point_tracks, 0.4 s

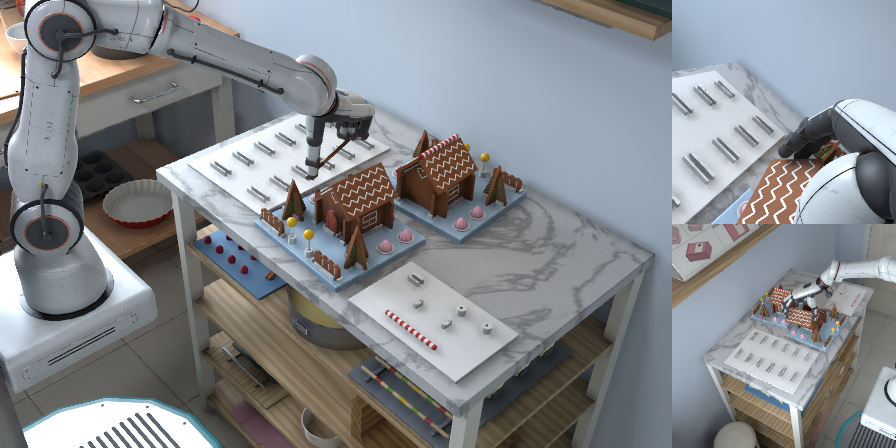R -11 -152 1665, -4 69 72, 49 -61 62, 121, tips 21 -4 178, 34 135 179, 9 142 178, -14 60 80, -31 60 73. Base. Camera 1031, 1 -79 -61
0: (331.4, 103.0, 1.578)
1: (312.1, 168.9, 1.621)
2: (346.0, 130.9, 1.708)
3: (0.021, -0.004, 0.178)
4: (0.034, 0.135, 0.179)
5: (0.009, 0.142, 0.178)
6: (-0.014, 0.060, 0.080)
7: (-0.031, 0.060, 0.073)
base: (0.000, 0.000, 0.000)

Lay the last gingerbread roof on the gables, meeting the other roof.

0: (348.8, 113.2, 1.537)
1: (318.9, 172.7, 1.590)
2: (361.4, 146.1, 1.659)
3: (0.021, 0.004, 0.179)
5: (0.009, 0.135, 0.178)
6: (-0.015, 0.061, 0.079)
